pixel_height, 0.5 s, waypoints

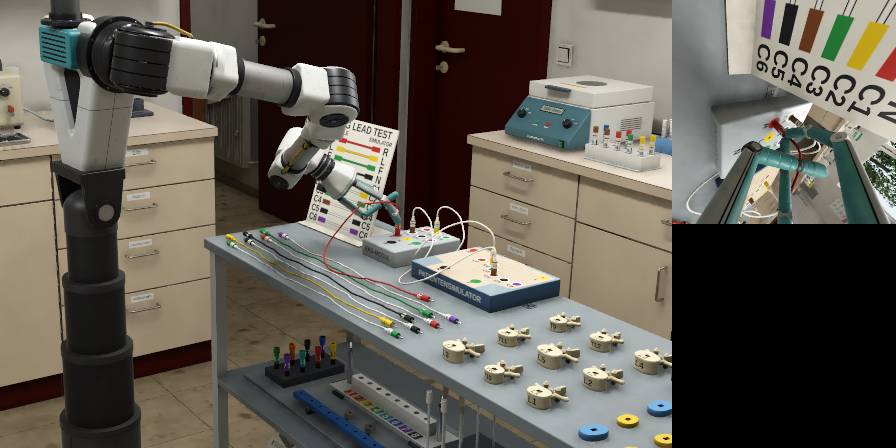R 147 691 2352, 78 62 12, 60 -78 16, 34, tips 0 53 154, 6 5 197, -7 6 197. Base. Camera 763, 0 28 96, 100 -2 0

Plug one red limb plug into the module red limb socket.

R394220075500500499496t500500500i498500498m501501499 B500500500
